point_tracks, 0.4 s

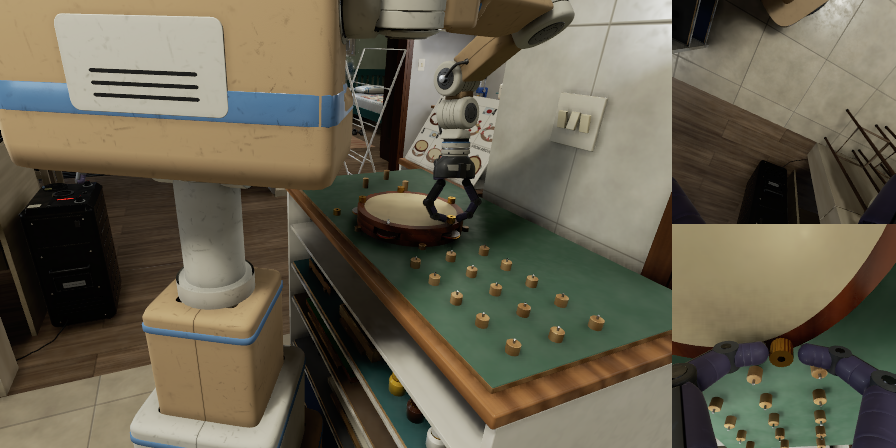R 258 -4 913, 0 98 21, 98 -4 18, 22, tips 0 -20 130, 0 18 131. L -476 -110 937, -3 92 40, -62 30 -73, 126, tips 0 101 126, 0 -101 129. Base. Camera 1290, 3 -92 -40
0: (453.6, 167.3, 0.888)
1: (441.8, 221.7, 0.909)
2: (459.2, 220.9, 0.916)
3: (0.000, -0.020, 0.130)
4: (0.000, 0.018, 0.131)
10: (118.2, 122.0, 0.889)
11: (94.7, 182.3, 0.884)
12: (157.6, 168.7, 0.990)
13: (0.000, 0.101, 0.126)
14: (0.000, -0.101, 0.129)
base: (0.000, 0.000, 0.000)

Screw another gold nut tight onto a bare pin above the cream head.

0: (457.8, 170.0, 0.866)
1: (441.3, 222.5, 0.909)
2: (458.7, 221.7, 0.916)
4: (0.000, 0.019, 0.131)
10: (118.3, 122.0, 0.889)
11: (94.6, 182.2, 0.883)
12: (157.7, 168.7, 0.990)
13: (0.000, 0.102, 0.126)
